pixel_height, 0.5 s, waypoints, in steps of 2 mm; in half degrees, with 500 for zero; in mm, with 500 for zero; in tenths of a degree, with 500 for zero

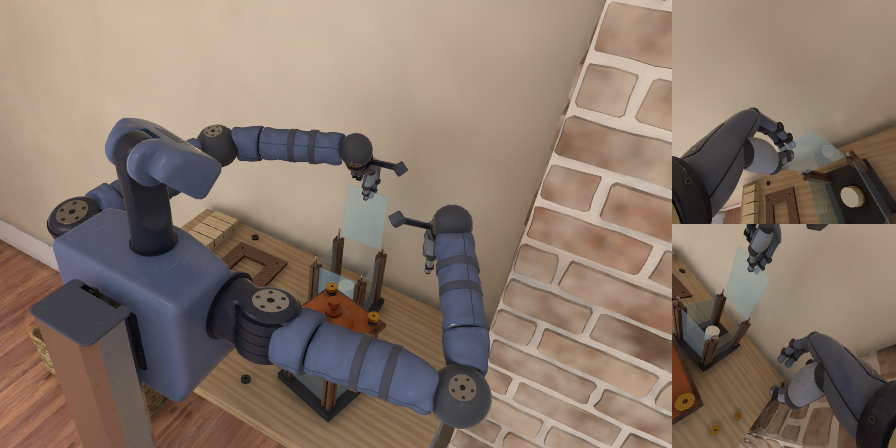R 262 790 922, 1 100 6, 19 -6 98, 38, tips 15 21 124, 24 73 126, 6 74 126, -10 40 66, -21 39 59. L 134 786 1160, -2 100 10, -37 8 -93, 0, tips 16 -40 124, 26 -51 124, 8 -53 125, -10 -43 56, -20 -38 54. Base. Camera 1994, 4 61 79, 100 -7 0

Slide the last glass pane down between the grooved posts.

R428259602500500500501t500500500r500500500l501500499 L365197598500500500501t504469484i494512494m496516491r500501500l501500500 B500500500
